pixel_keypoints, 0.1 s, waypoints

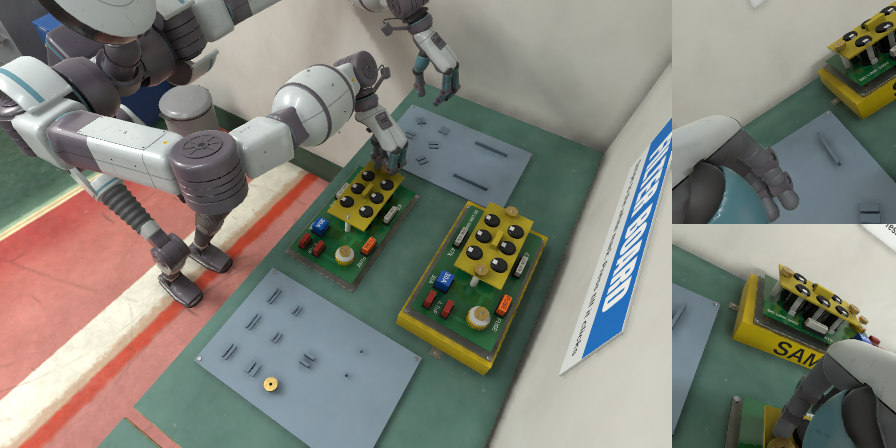R 129 -151 1134, 0 61 79, 60 63 -49, 5, tips 11 42 152, 27 78 154, 9 55 88. L 256 -352 1178, -1 59 80, -84 -44 31, 29, tips 22 -33 153, 34 -82 155, 9 -83 154. Base. Camera 1721, 2 -58 -81

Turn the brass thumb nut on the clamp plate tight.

R553358499546409498550414501t511506499i497494498m500500500 L602245500583299501602311499t500500500i500500500m500500500 B500500500
